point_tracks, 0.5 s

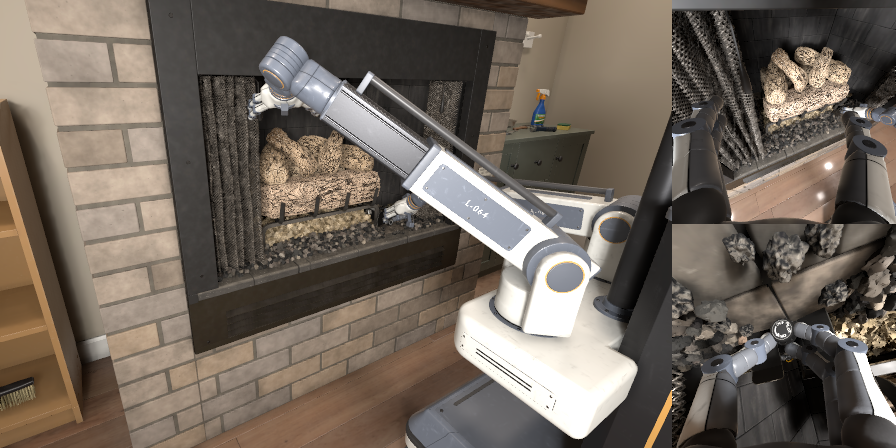R 214 -21 1470, -41 37 83, -91 -7 -42, 12, tips 0 -17 144, 12 17 145, -12 8 144. L -121 -262 877, -14 3 99, 99 -3 14, 126, tips 0 75 145, 12 -74 147, -12 -74 147. Camera 1104, 3 -93 -37
0: (407.5, 205.2, 1.370)
1: (393.3, 218.0, 1.476)
2: (386.3, 217.4, 1.463)
3: (0.000, -0.017, 0.144)
4: (0.012, 0.017, 0.145)
5: (-0.012, 0.008, 0.144)
10: (283.0, 90.9, 0.758)
11: (314.1, 110.6, 0.887)
12: (250.8, 110.0, 0.866)
13: (0.000, 0.075, 0.145)
14: (0.012, -0.074, 0.147)
15: (-0.012, -0.074, 0.147)

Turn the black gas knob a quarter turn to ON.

0: (409.1, 204.5, 1.361)
1: (395.2, 217.6, 1.468)
2: (387.1, 216.8, 1.453)
3: (0.000, -0.020, 0.144)
4: (0.012, 0.021, 0.146)
5: (-0.012, 0.011, 0.145)
10: (282.8, 91.1, 0.759)
11: (313.9, 110.7, 0.888)
12: (250.6, 110.1, 0.867)
